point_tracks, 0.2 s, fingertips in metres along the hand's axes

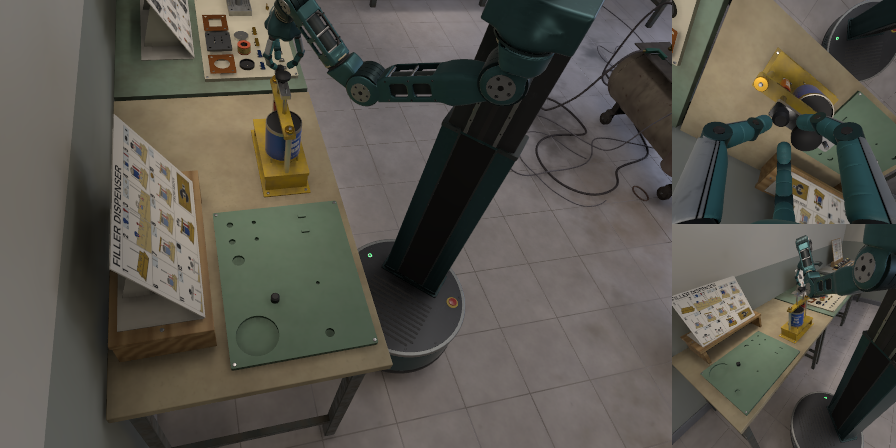R -156 -459 1395, -16 57 81, 34 80 -50, 34, tips 0 -25 152, 23 13 153, -21 12 152. Base. Camera 1974, 13 -59 -80
0: (282.5, 21.8, 1.298)
1: (276.9, 54.1, 1.408)
2: (282.3, 66.2, 1.381)
3 thumb: (0.000, -0.025, 0.152)
4 index: (0.023, 0.013, 0.153)
5 middle: (-0.021, 0.012, 0.152)
base: (0.000, 0.000, 0.000)

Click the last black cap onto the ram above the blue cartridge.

0: (282.8, 25.0, 1.259)
1: (276.3, 58.3, 1.368)
2: (283.3, 70.5, 1.343)
4 index: (0.022, 0.013, 0.152)
5 middle: (-0.022, 0.012, 0.153)
